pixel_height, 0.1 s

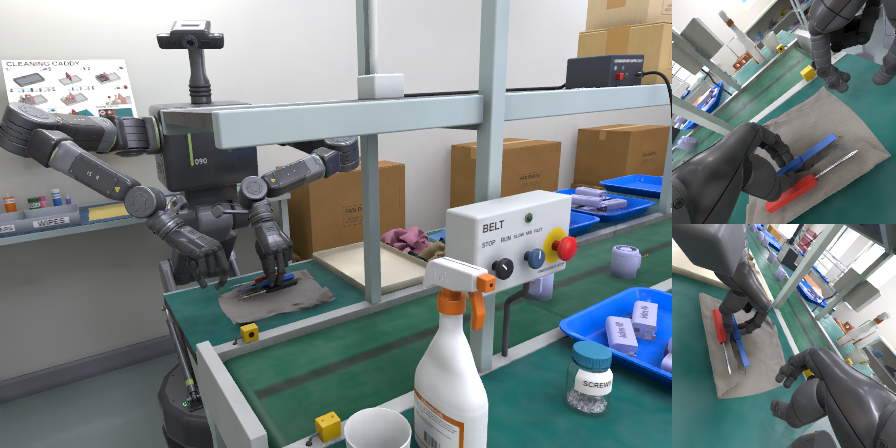R -295 388 952, 9 100 -2, 97 -9 -23, 24, tips 15 27 125, 24 66 126, 6 66 125, -10 41 66, -22 39 59. L -177 426 1056, 1 100 0, -54 0 84, 11, tips 16 -33 124, 24 -60 125, 6 -59 125, -10 -43 55, -22 -42 51. Base. Camera 461, -1 27 96, 100 5 0

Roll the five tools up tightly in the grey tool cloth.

R210281073500500500501t500500500i500500500m500500500r500500500l500500500 L271278032500500500489t501484495i499507498m499507497r500500500l500500500 B500500500
